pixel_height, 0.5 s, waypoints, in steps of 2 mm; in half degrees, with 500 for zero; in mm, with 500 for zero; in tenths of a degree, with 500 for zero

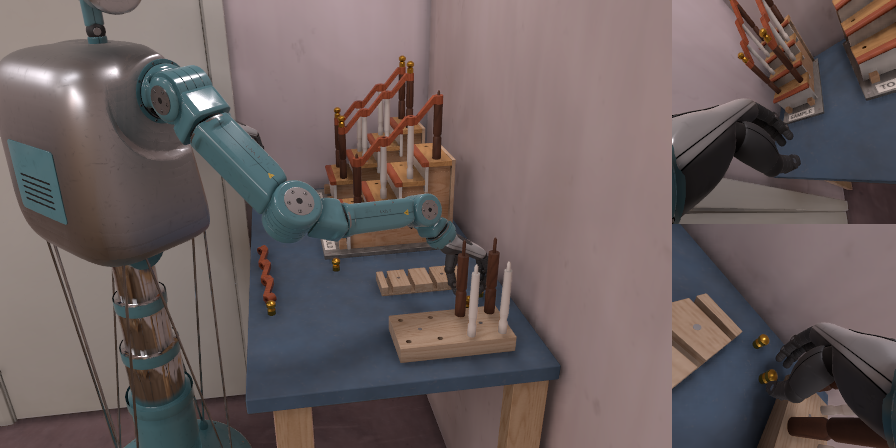R 263 671 1093, 5 99 -11, 99 -3 16, 33, tips 15 23 124, 24 71 126, 6 71 125. L -271 537 1610, 5 100 3, -79 6 -60, 25, tips 15 -27 124, 24 -66 125, 6 -67 125. Base. Camera 1597, -2 42 91, 100 4 0

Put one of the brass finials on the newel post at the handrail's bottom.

R467296452500500500497t500502500i500496499m500498500 L249161530500500500501t500500500i499500500m500500500 B500500500
